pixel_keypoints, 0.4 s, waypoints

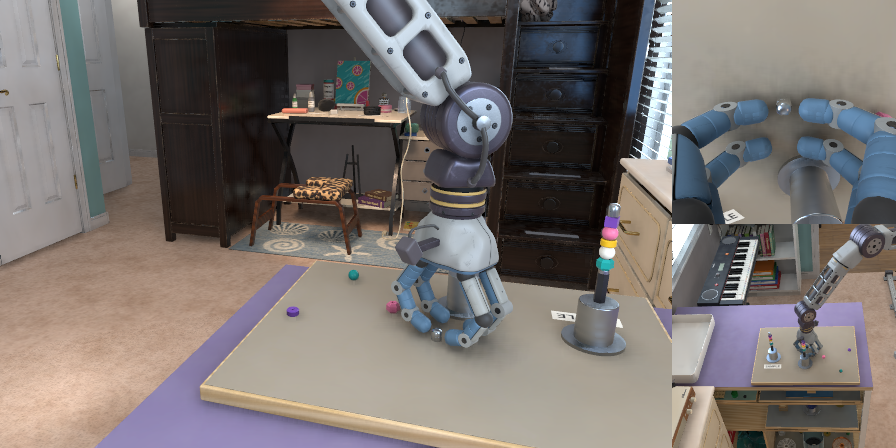R 131 129 634, -1 95 30, -69 -22 69, 23, tips 18 -19 130, 18 20 130, -18 19 131, -18 -19 131. Base. Camera 334, 0 -95 -30

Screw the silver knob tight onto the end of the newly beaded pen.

R616523502622674504595656499t500500500i500500500m500500500r500500500 B500500500
